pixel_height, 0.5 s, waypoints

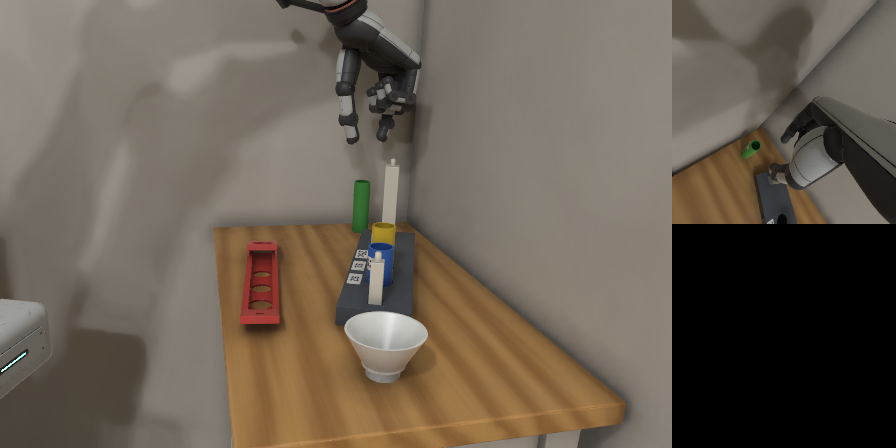R 60 120 950, -1 100 -2, 77 2 64, 27, tips 21 33 177, 22 100 178, 9 62 105, -14 57 94, -30 56 85. Camera 313, 1 29 96, 100 -4 0

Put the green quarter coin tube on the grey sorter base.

R363160134502494500499t500500500i500500500m500500500r500500499l500500500
